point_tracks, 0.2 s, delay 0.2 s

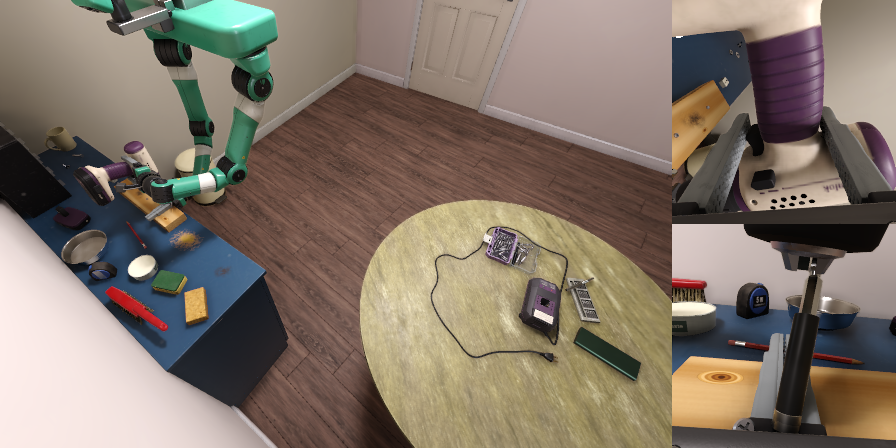R -732 -26 1222, -60 64 -49, -80 -46 38, 1. L -722 -193 1080, -77 -38 50, 7 -84 -54, 64. Base. Camera 1017, -2 -62 -78
0: (174.7, 198.2, 1.281)
1: (150.3, 217.6, 1.218)
2: (147.3, 215.2, 1.226)
10: (143.3, 178.3, 1.019)
11: (123.7, 156.1, 1.057)
12: (130.8, 178.6, 1.102)
base: (0.000, 0.000, 0.000)

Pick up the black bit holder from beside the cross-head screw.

0: (174.5, 198.2, 1.280)
1: (150.4, 217.9, 1.216)
2: (146.7, 215.0, 1.226)
10: (143.9, 179.8, 1.023)
11: (124.8, 158.6, 1.064)
12: (130.9, 178.9, 1.104)
